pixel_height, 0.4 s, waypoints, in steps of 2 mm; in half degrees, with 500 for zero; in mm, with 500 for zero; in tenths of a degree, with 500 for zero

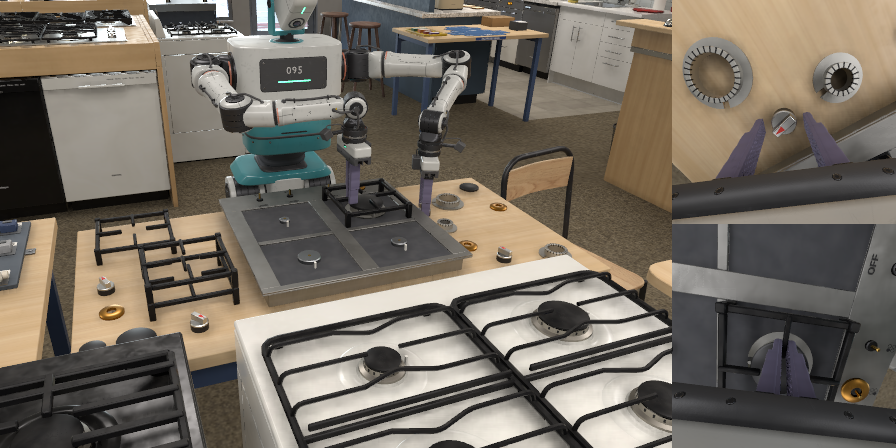R 54 641 1447, 0 100 0, -36 0 93, 8. L 270 706 1532, 0 100 0, -5 0 -100, 58. Base. Camera 1529, 1 45 89, 100 -2 0

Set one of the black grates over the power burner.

R351197443500500499492 L423209407500500500500 B500500500
